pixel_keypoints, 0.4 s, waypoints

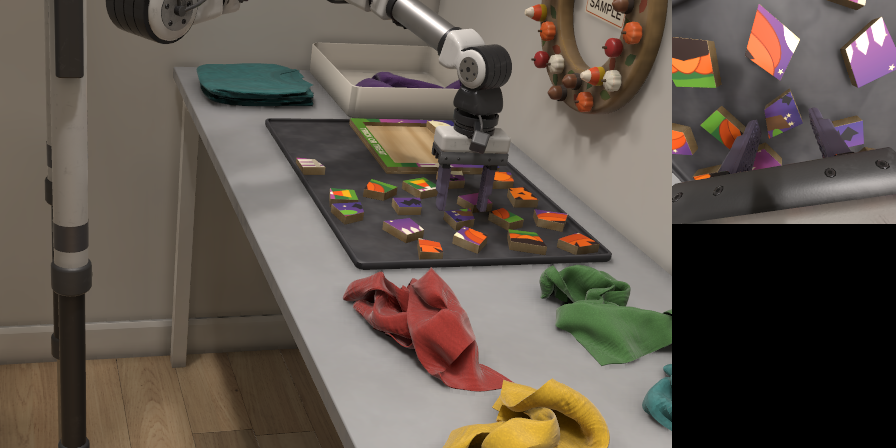R 201 -35 1662, -10 91 40, -98 -2 -22, 58. Base. Camera 663, 11 -91 -41

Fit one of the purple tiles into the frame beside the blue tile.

R635374504639479503606478506 B500500500
